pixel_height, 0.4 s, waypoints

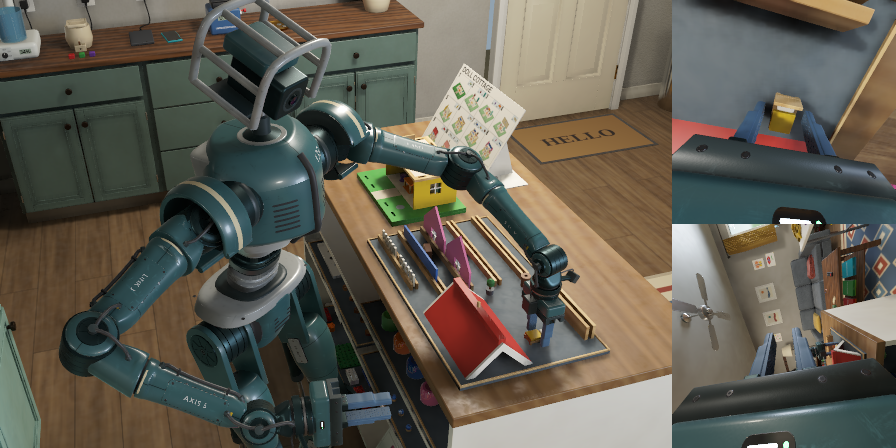R 57 938 901, 99 1 15, -1 100 0, 24. L 447 1186 1361, 0 100 0, 29 0 -96, 52. Base. Camera 1213, -1 54 84, 100 2 0

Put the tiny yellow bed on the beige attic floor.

R382405275 L537334023500500500460
